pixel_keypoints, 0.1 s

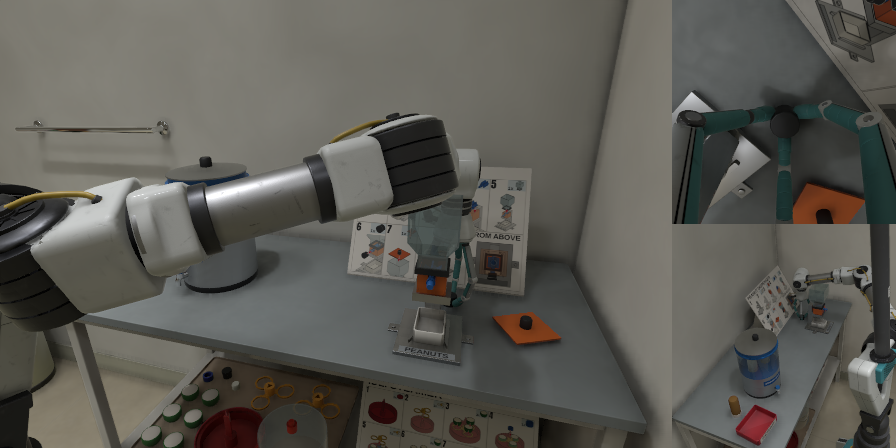R 250 164 871, 3 94 35, 100 -2 -3, 22, tips 0 -17 198, 16 9 199, -15 9 199. Base. Camera 480, -3 -94 -35

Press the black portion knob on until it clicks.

R615535500605609500618609500t500513495i481489492m519489493 B500500500
